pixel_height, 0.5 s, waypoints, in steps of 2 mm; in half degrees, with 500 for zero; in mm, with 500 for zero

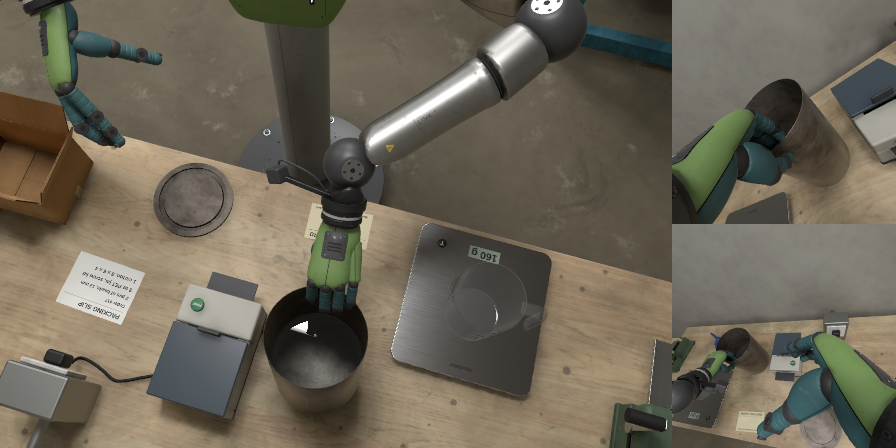R -259 668 413, 72 67 -15, -39 22 -90, 96, tips 15 -12 123, 21 106 124, 4 106 125, -13 107 122, -28 104 102. L -19 922 220, -3 97 -23, 18 23 96, 0, tips 17 -46 121, 24 -58 125, 4 -58 124, -12 -62 121, -27 -70 109. Camera 2033, 0 94 34, 100 0 0

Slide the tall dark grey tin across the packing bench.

R133096683500500500500 L330244557t503473484i496521490m501511495r501505498l500503500
